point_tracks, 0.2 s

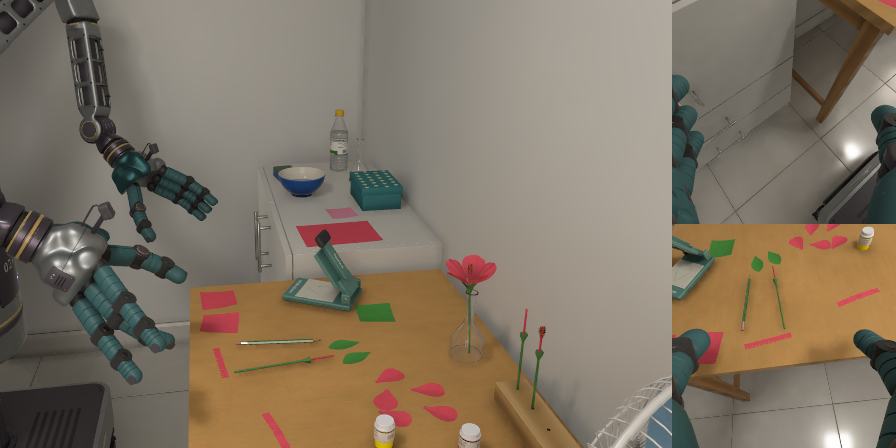R -303 143 1156, 80 48 35, 11 46 -88, 171, tips 0 -103 232, 37 164 207, 0 96 235, -37 164 207. L -444 -14 1813, 68 73 -9, -46 33 -82, 202, tips 0 120 232, 37 -117 234, 0 -117 234, -37 -117 234. Camera 732, 2 -93 -37
0: (103.8, 272.5, 1.114)
1: (172.0, 274.6, 1.240)
2: (158.9, 336.0, 1.072)
3: (0.000, -0.103, 0.232)
4: (0.037, 0.164, 0.207)
5: (0.000, 0.096, 0.235)
6: (-0.037, 0.164, 0.207)
10: (148.8, 186.8, 1.823)
11: (149.0, 231.4, 1.722)
12: (201.7, 205.6, 1.904)
13: (0.000, 0.120, 0.232)
14: (0.037, -0.117, 0.234)
15: (0.000, -0.117, 0.234)
16: (-0.037, -0.117, 0.234)

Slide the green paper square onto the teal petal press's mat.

0: (118.7, 263.2, 1.130)
1: (185.2, 271.3, 1.247)
2: (169.2, 326.7, 1.092)
3: (0.000, -0.096, 0.232)
5: (0.000, 0.085, 0.235)
10: (148.9, 186.9, 1.824)
11: (149.0, 231.4, 1.722)
12: (201.8, 205.7, 1.904)
